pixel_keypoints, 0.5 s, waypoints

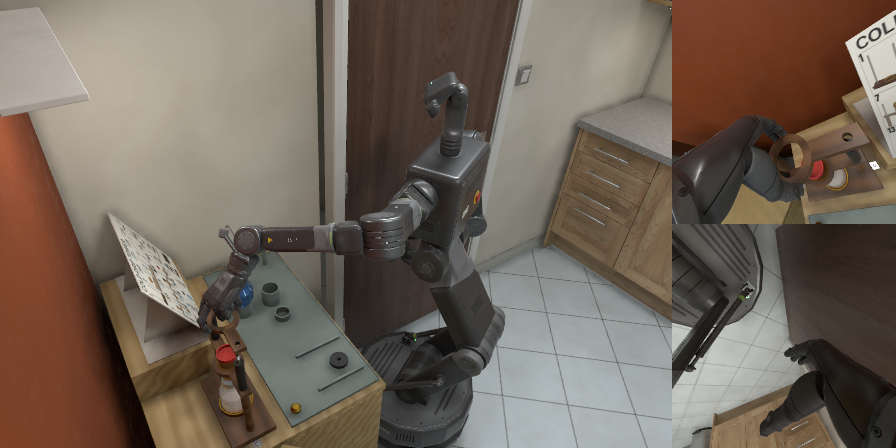R 357 155 2046, 90 39 18, -32 34 88, 96, tips 15 -12 123, 21 106 124, 4 106 125, -13 107 122, -28 104 102. L -279 230 1225, 0 80 60, 72 -42 55, 74, tips 15 -3 125, 24 -93 126, 6 -93 125, -10 -42 56, -22 -42 51. Base. Camera 2055, 0 -80 -59

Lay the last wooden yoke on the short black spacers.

R560538500 L379589499398631495371654501t502472498i499511501m500513499r500500500l501500500 B500500500
